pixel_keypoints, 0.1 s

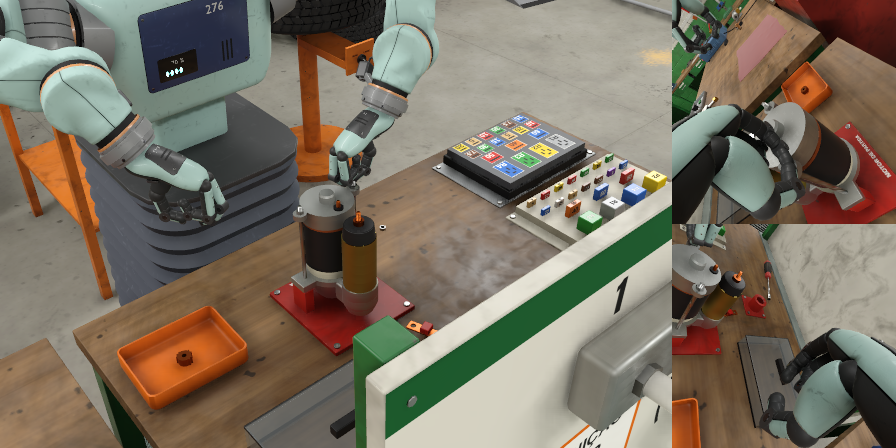R -168 2 911, 4 80 59, 98 9 -18, 6, tips 14 26 91, 15 53 92, 5 36 62. L 23 -54 1099, 3 81 59, 70 -44 57, 0, tips 15 -31 90, 17 -40 90, 6 -38 53. Base. Camera 795, -3 -80 -60

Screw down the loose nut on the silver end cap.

R341372499349502499366504500t500500500i500500500m500500500 L514333498523442496507447500t501488495i501508495m500500500 B500500500
